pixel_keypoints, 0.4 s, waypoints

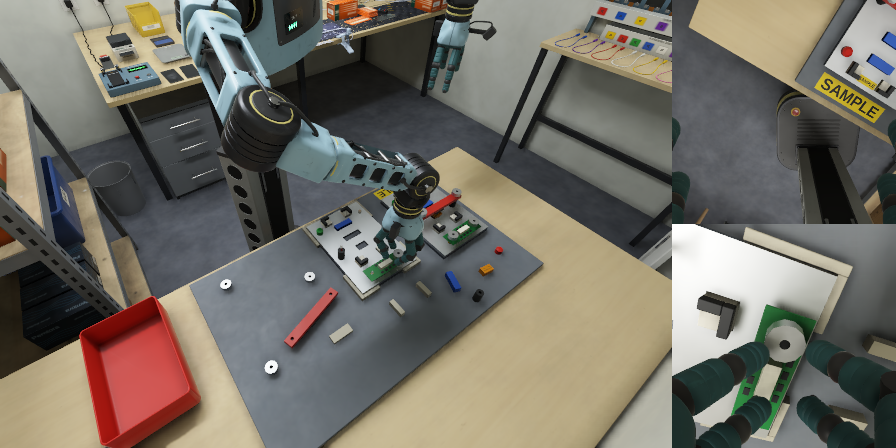R 141 67 787, -4 72 70, 81 43 -39, 20, tips 18 -16 131, 19 20 132, -19 15 131, -19 -16 131. L 286 -392 882, 1 66 75, -42 68 -60, 112, tips 19 66 131, 19 -66 131, -19 -66 131, -19 66 131. Base. Camera 716, -1 -66 -75

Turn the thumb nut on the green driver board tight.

R572486498561546482573539514t500499500i500496499m500500500r500500500 L618203500601294500612263500 B500500500
